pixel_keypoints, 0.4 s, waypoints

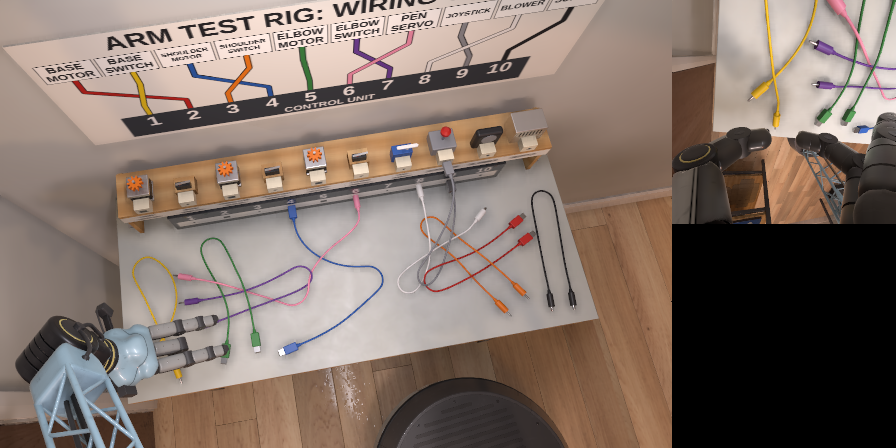R -327 263 1048, 26 28 92, 89 -45 -12, 29, tips 0 -27 158, 30 120 161, 0 25 160, -30 122 160. Base. Camera 1157, 0 -30 -96

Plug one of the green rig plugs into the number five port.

R300677438324698444350678445t500499500i500506495m500501500r500503497 B500500500
